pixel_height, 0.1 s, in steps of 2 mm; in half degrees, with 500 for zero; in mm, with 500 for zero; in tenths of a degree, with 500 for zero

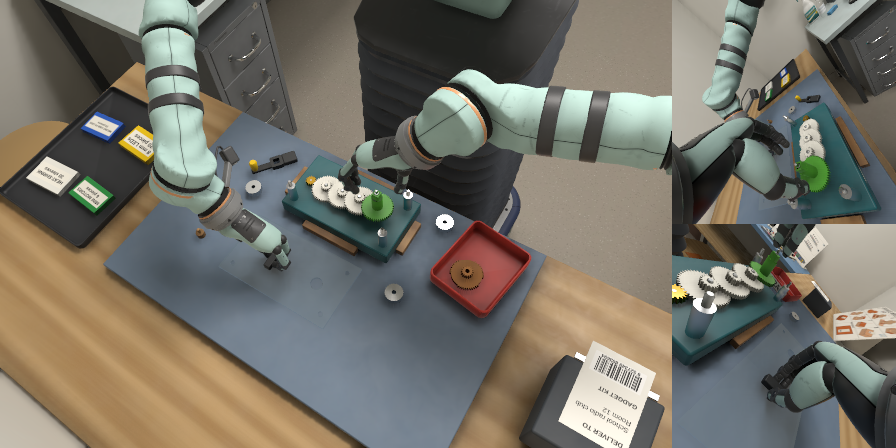R -166 705 352, 0 100 0, 84 0 -54, 7, tips 13 28 104, 18 48 105, 4 48 105. L 0 609 411, -4 100 -1, 98 4 -19, 47, tips 13 -9 105, 18 -69 106, 3 -69 106. Base. Camera 1558, -8 86 50, 100 10 0

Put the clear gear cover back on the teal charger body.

R273255426500500500493t502513495i499492497m500496498 L379199472501486499507t500503500i500496500m500496500 B500500500
